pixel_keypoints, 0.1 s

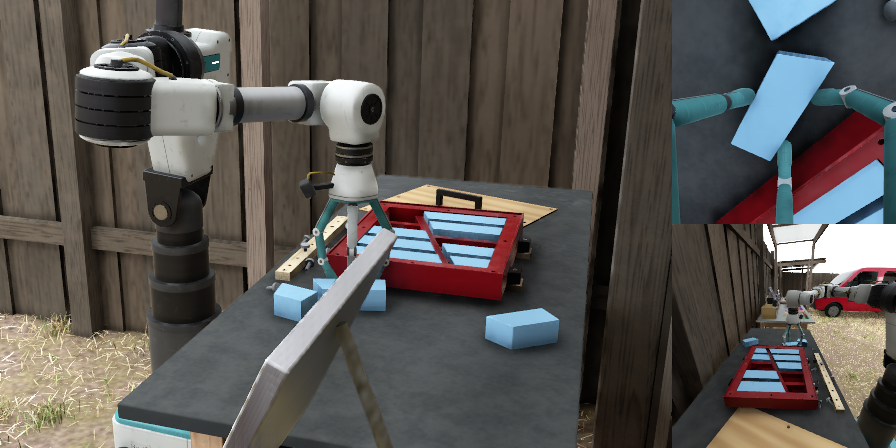R 28 96 1323, 0 96 29, 5 -29 95, 61, tips 0 -38 199, 31 18 199, -31 19 199. Base. Camera 521, 0 -96 -30

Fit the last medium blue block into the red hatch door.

R516479499515594505516573494t500505500i496497500m504496500 B500500500
